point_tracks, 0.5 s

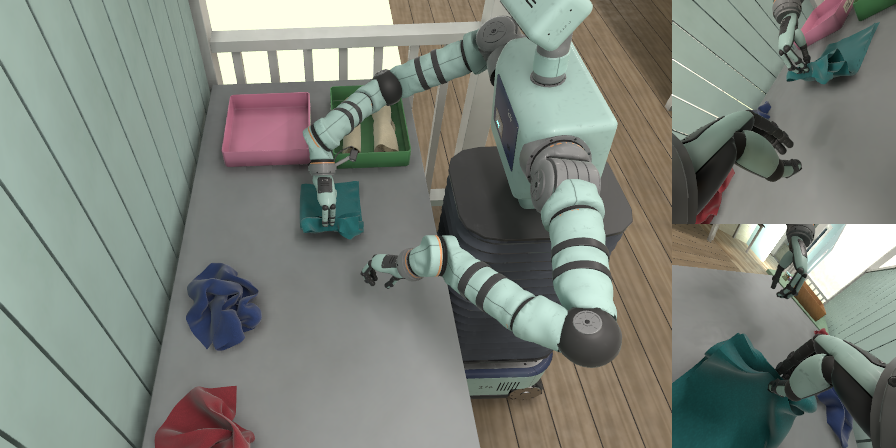R -15 -8 1297, 2 75 66, 2 66 -75, 2, tips 13 28 105, 18 43 106, 3 43 106. L 98 125 1155, -6 62 78, 91 35 -20, 18, tips 13 -24 104, 18 -54 105, 4 -55 105. Base. Camera 1067, -2 -65 -76
0: (327.0, 180.4, 1.217)
1: (328.6, 216.8, 1.305)
2: (328.7, 222.8, 1.289)
3: (0.013, 0.028, 0.105)
4: (0.018, 0.043, 0.106)
5: (0.003, 0.043, 0.106)
10: (387.8, 248.6, 1.061)
11: (388.1, 283.9, 1.151)
12: (371.9, 277.4, 1.159)
13: (0.013, -0.024, 0.104)
14: (0.018, -0.054, 0.105)
15: (0.004, -0.055, 0.105)
base: (0.000, 0.000, 0.000)

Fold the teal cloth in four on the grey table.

0: (327.2, 162.3, 1.245)
1: (328.7, 203.4, 1.321)
2: (328.8, 207.7, 1.305)
3: (0.012, 0.032, 0.104)
4: (0.018, 0.042, 0.104)
5: (0.003, 0.042, 0.105)
10: (387.8, 248.5, 1.061)
11: (388.2, 283.8, 1.151)
12: (371.9, 277.3, 1.159)
